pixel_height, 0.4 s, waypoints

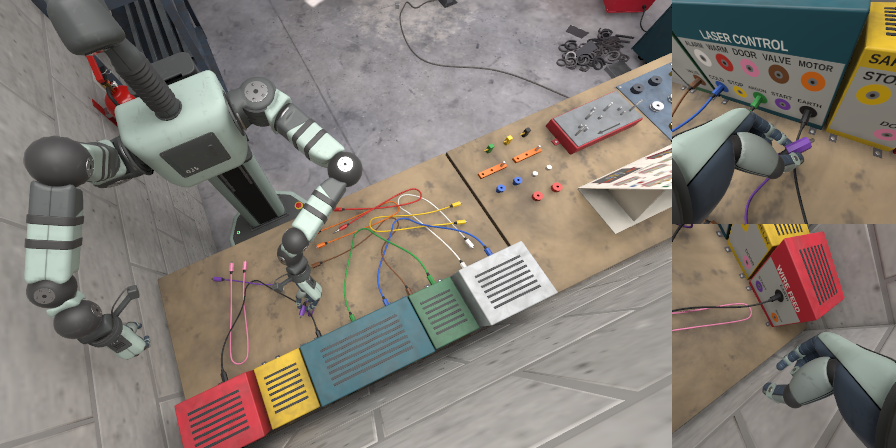R -535 776 19, -35 89 29, 44 42 -79, 12, tips 12 22 104, 13 56 105, 5 37 63, -8 34 56. L -174 971 98, -41 77 -49, -91 -29 31, 3, tips 15 -28 104, 13 -51 105, 6 -37 52, -8 -36 46. Base. Camera 1092, -7 93 35, 100 8 0

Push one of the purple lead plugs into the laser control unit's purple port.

R141332317500500500501t500500500i500500500m500500500r500500500 L324312089500438516497t501482493i504518493m500500500r500500500 B500500500
